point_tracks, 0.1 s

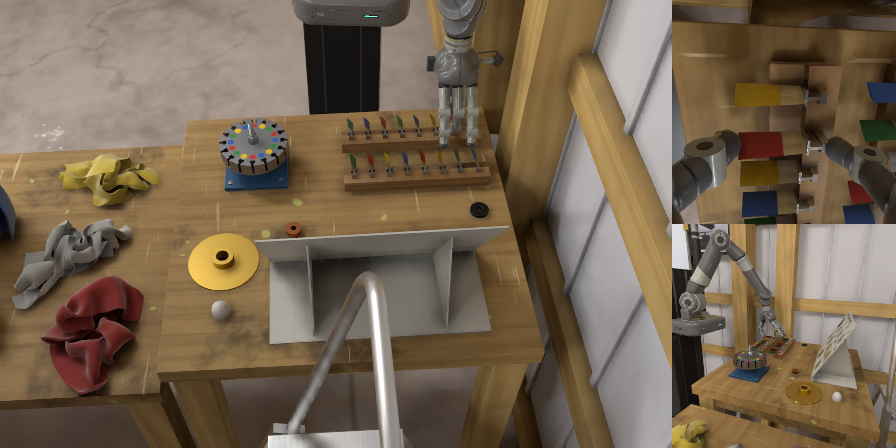R 267 -248 1700, 2 76 65, 2 65 -76, 68, tips 0 -47 176, 30 99 174, 0 44 178, -30 99 174. Base. Camera 1217, -3 -63 -77
0: (455.0, 68.5, 1.622)
1: (448.1, 105.3, 1.733)
2: (453.5, 125.6, 1.666)
3: (0.000, -0.047, 0.176)
4: (0.030, 0.099, 0.174)
5: (0.000, 0.044, 0.178)
6: (-0.030, 0.099, 0.174)
base: (0.000, 0.000, 0.000)

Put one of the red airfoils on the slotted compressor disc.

0: (455.5, 62.2, 1.608)
1: (449.0, 101.3, 1.713)
2: (453.0, 118.3, 1.657)
3: (0.000, -0.035, 0.174)
4: (0.030, 0.096, 0.175)
5: (0.000, 0.025, 0.175)
6: (-0.030, 0.096, 0.175)
